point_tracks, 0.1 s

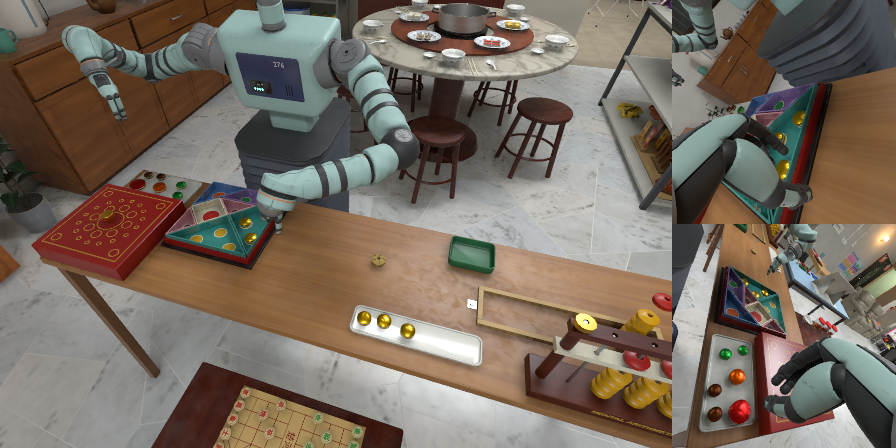R -623 -316 1059, 1 71 70, 54 59 -61, 12, tips 13 27 104, 18 52 105, 3 52 105. L -158 1 917, 1 72 70, 57 57 -59, 27, tips 13 -12 105, 13 -66 105, 6 -37 62. Base. Camera 727, -1 -72 -70
0: (101.2, 72.6, 0.974)
1: (119.4, 111.8, 1.068)
2: (121.3, 116.3, 1.049)
3: (0.013, 0.027, 0.104)
4: (0.018, 0.052, 0.105)
5: (0.003, 0.052, 0.105)
10: (265.1, 185.7, 0.833)
11: (276.4, 228.7, 0.903)
12: (267.6, 218.2, 0.930)
13: (0.013, -0.012, 0.105)
14: (0.013, -0.066, 0.105)
15: (0.006, -0.037, 0.062)
base: (0.000, 0.000, 0.000)

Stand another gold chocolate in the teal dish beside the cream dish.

0: (101.2, 72.7, 0.974)
1: (119.3, 111.8, 1.068)
2: (121.3, 116.4, 1.049)
4: (0.018, 0.051, 0.105)
5: (0.003, 0.051, 0.105)
10: (277.2, 192.5, 0.816)
11: (289.9, 234.4, 0.889)
12: (276.4, 226.0, 0.910)
13: (0.013, -0.013, 0.105)
14: (0.013, -0.067, 0.105)
